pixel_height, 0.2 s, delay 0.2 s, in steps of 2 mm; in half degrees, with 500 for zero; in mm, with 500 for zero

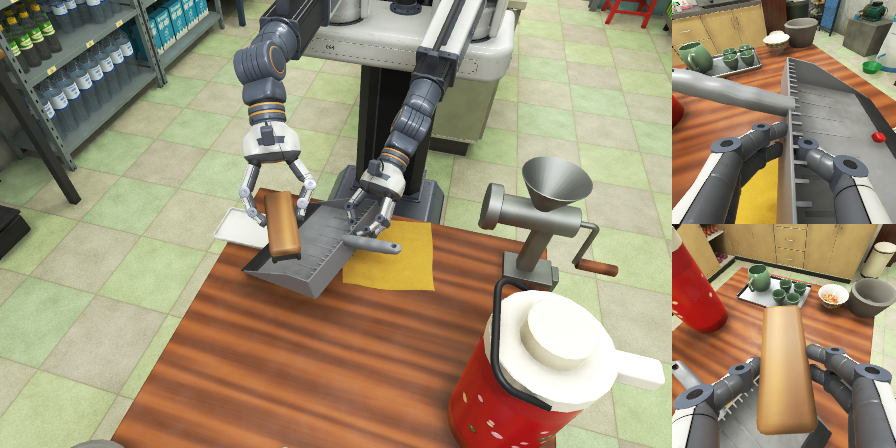R -86 518 492, 14 68 -72, -98 1 -18, 41, tips 0 -29 145, 12 29 146, -12 29 146. L 51 661 582, -44 53 -73, -80 14 58, 0, tips 0 9 144, 12 -3 145, -12 -7 146. Camera 1526, 1 74 67, 100 -1 0

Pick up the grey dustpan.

R280214504500500500485t500532488i500473491m500473491 L353220444491497489500t500472482i500516492m500524486
